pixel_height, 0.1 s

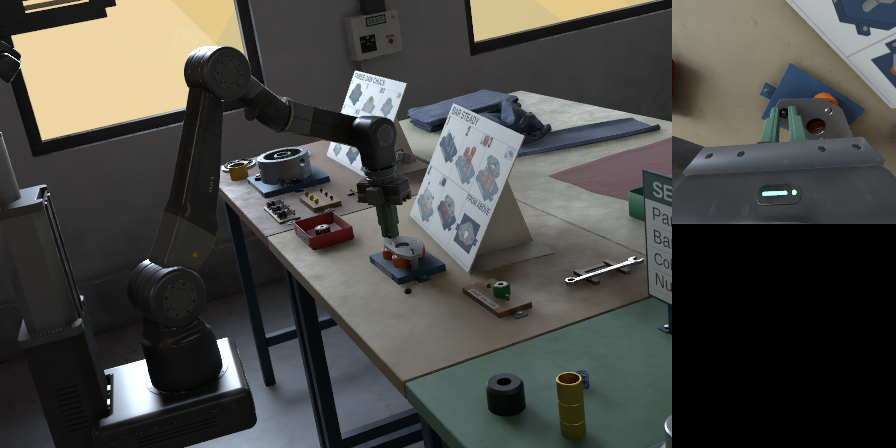R 15 630 1706, 0 100 0, 81 0 -59, 12. Base. Camera 697, -6 33 94, 99 17 0

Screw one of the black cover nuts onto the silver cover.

R389230067501554500488 B500500500
